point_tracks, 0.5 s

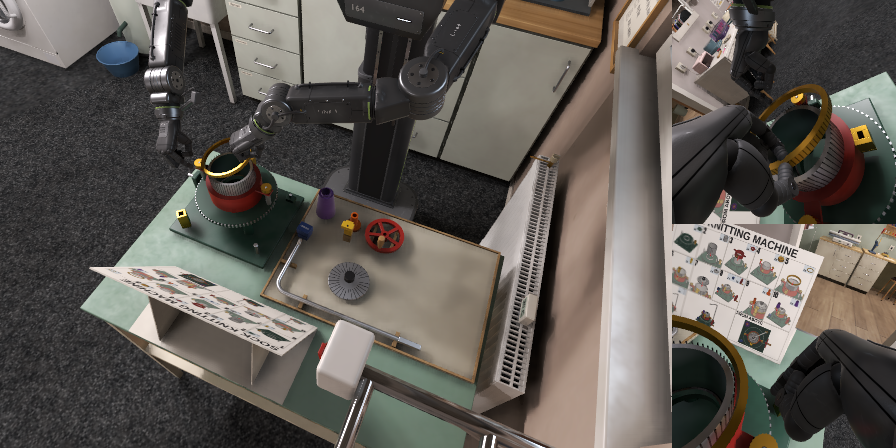R -370 -150 1012, 36 64 68, -40 76 -51, 0, tips 18 37 67, 15 41 104, 5 36 62, -8 34 56, -19 33 50. L -215 -163 992, 0 54 84, 100 -2 1, 0, tips 13 -32 90, 16 -46 92, 5 -38 53, -9 -36 47, -19 -35 43. Base. Camera 981, 4 -55 -83
0: (157.4, 125.4, 0.930)
1: (190.8, 161.1, 1.017)
2: (186.2, 166.5, 1.006)
3: (0.018, 0.037, 0.067)
4: (0.015, 0.041, 0.104)
5: (0.005, 0.036, 0.062)
6: (-0.008, 0.034, 0.056)
7: (-0.019, 0.033, 0.050)
10: (238.5, 120.6, 0.891)
11: (252.3, 157.1, 0.992)
12: (244.2, 157.3, 0.991)
13: (0.013, -0.032, 0.090)
14: (0.016, -0.046, 0.092)
15: (0.005, -0.038, 0.053)
16: (-0.009, -0.036, 0.047)
17: (-0.019, -0.035, 0.043)
base: (0.000, 0.000, 0.000)

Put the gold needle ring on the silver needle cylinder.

0: (157.5, 126.3, 0.932)
1: (190.7, 162.0, 1.018)
2: (186.1, 167.4, 1.008)
7: (-0.019, 0.032, 0.050)
10: (238.7, 121.1, 0.893)
11: (252.2, 157.7, 0.994)
12: (244.1, 157.8, 0.993)
13: (0.019, -0.050, 0.079)
14: (0.020, -0.027, 0.075)
16: (-0.009, -0.035, 0.047)
17: (-0.018, -0.035, 0.043)
